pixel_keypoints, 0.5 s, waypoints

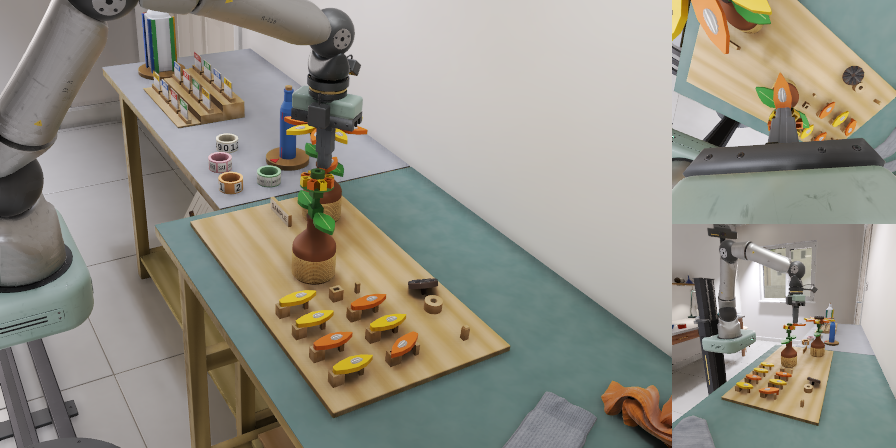R -20 -111 1309, -5 86 50, 92 23 -31, 0. Base. Camera 816, 5 -85 -52

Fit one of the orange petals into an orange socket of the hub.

R493295490473388496505399487 B500500500
